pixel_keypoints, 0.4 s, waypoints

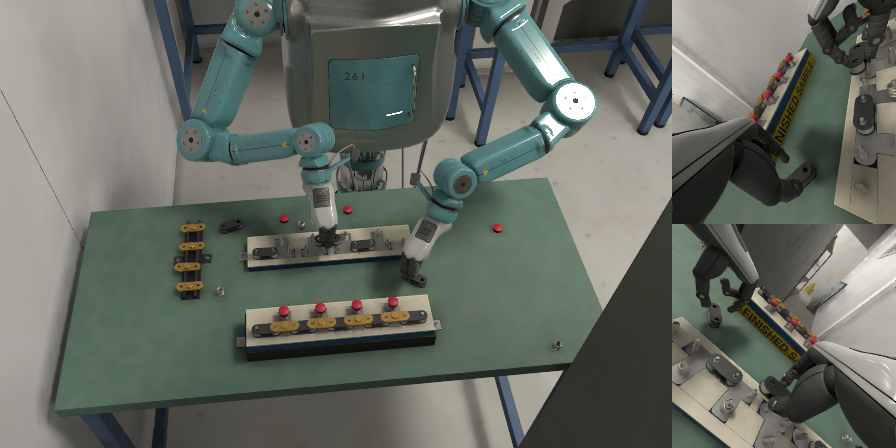R -19 31 1391, 1 63 78, 9 77 -63, 4, tips 15 34 124, 16 60 125, 6 44 64. L 166 94 1372, 0 63 78, 54 -66 53, 16, tips 15 -25 124, 15 -69 125, 6 -44 75. Base. Camera 1170, -1 -63 -78

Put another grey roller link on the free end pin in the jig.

R492468505493517503494526506t501509498i502491497m500500500 L584518504583559505574579503t500500500i500500500m500500500
